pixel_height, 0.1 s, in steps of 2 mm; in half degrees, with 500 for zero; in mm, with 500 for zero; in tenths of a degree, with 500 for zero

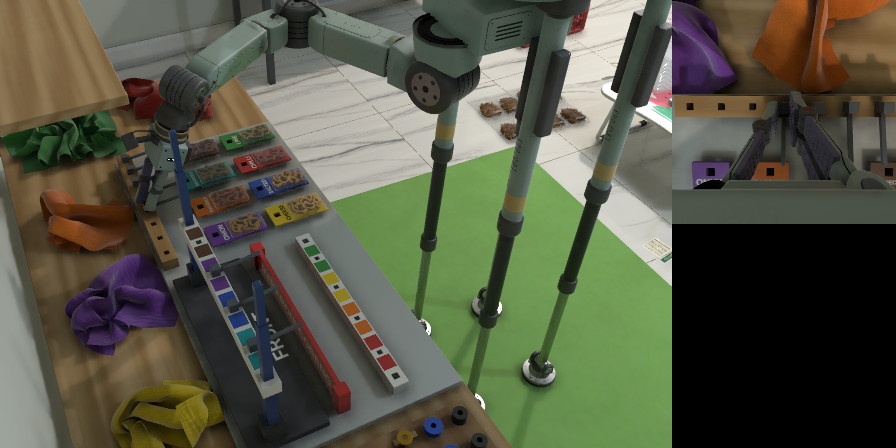R -366 915 1060, -38 91 -19, -44 0 90, 13. Base. Camera 1742, 0 68 73, 100 0 0

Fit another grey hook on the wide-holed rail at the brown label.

R148194419500500500487
